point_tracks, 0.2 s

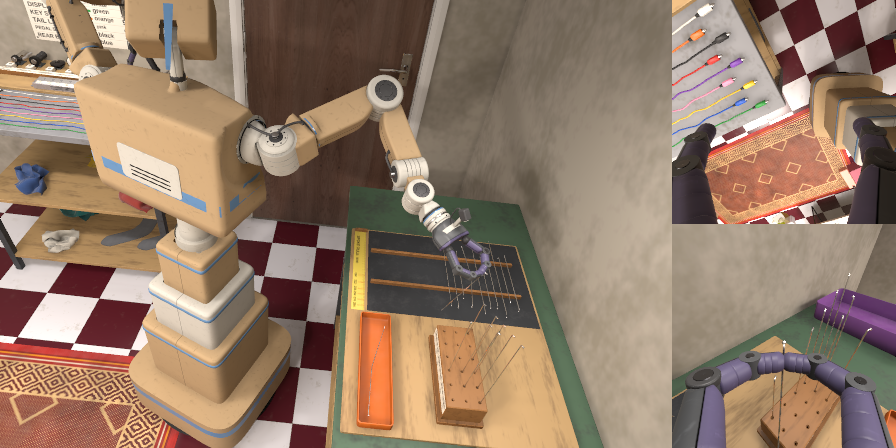R 326 115 1025, 56 76 -32, -78 35 -52, 0, tips 0 -6 130, 0 5 130. L -666 -510 1625, -9 73 68, 88 37 -29, 126, tips 0 75 146, 0 -74 147. Base. Camera 1030, 9 -73 -68
0: (447.6, 233.3, 1.064)
1: (485.0, 273.3, 1.030)
2: (479.4, 277.0, 1.020)
3: (0.000, -0.006, 0.130)
4: (0.000, 0.005, 0.130)
10: (138.2, 43.4, 1.544)
11: (161.1, 83.4, 1.604)
12: (129.3, 71.6, 1.646)
13: (0.000, 0.075, 0.146)
14: (0.000, -0.074, 0.147)
base: (0.000, 0.000, 0.000)

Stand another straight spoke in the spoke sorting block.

0: (455.6, 247.0, 1.059)
1: (495.1, 284.4, 0.998)
2: (488.4, 287.8, 0.989)
3: (0.000, -0.003, 0.127)
4: (0.000, 0.000, 0.127)
10: (138.3, 43.6, 1.544)
11: (161.2, 83.5, 1.604)
12: (129.3, 71.7, 1.646)
